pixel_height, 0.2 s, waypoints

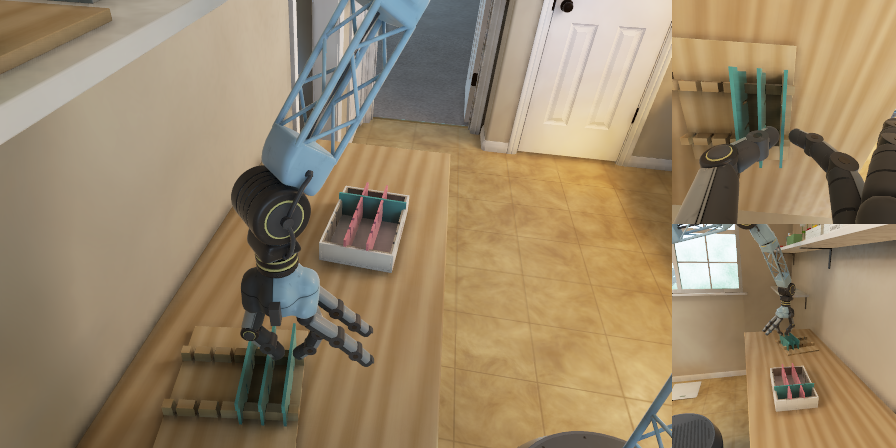R -66 648 537, 5 100 -1, 100 -5 -4, 12, tips 0 -19 176, 30 124 157, 0 17 178, -30 125 157. Base. Camera 757, 1 60 80, 100 -2 0

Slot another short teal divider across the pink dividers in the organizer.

R287349104500499499499t500500500i500500501m500500500r500500500 B501500500
